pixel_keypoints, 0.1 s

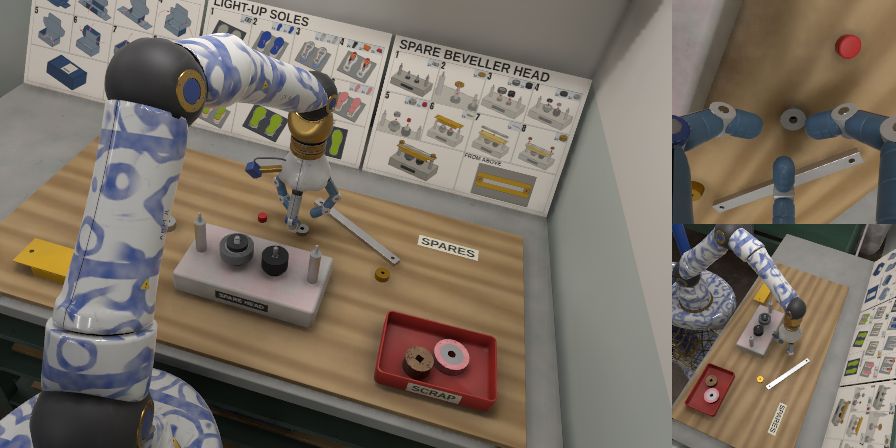R -67 -13 982, -13 74 66, 25 -62 74, 36, tips 0 -26 133, 22 13 133, -23 13 132. Base. Camera 721, 13 -73 -67

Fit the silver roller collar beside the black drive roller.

R473417520463508518472478521t500500500i500500500m500500500 B500500500
